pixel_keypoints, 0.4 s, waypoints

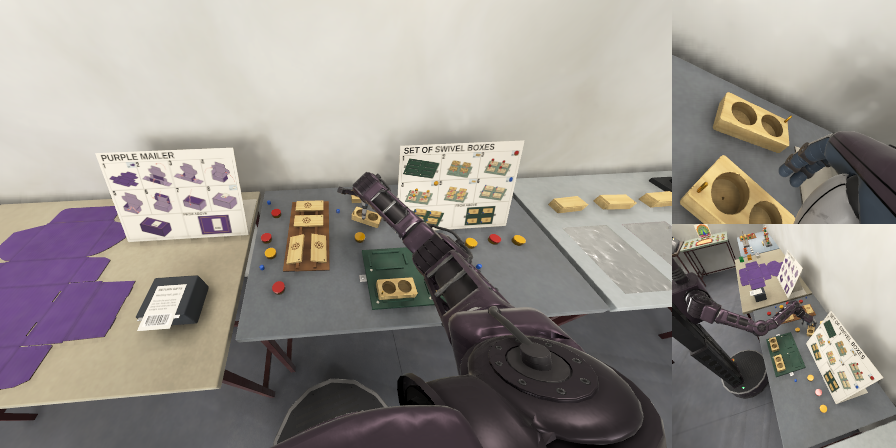R 114 -55 797, 0 66 75, 42 -69 59, 70, tips 13 -2 105, 19 80 106, 5 80 106, -8 33 56, -18 33 50. Base. Camera 646, 0 -66 -76

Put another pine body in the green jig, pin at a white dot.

R535443555527491555534470544t500501500i500500500m500500500r500500500l500500498 B500500501
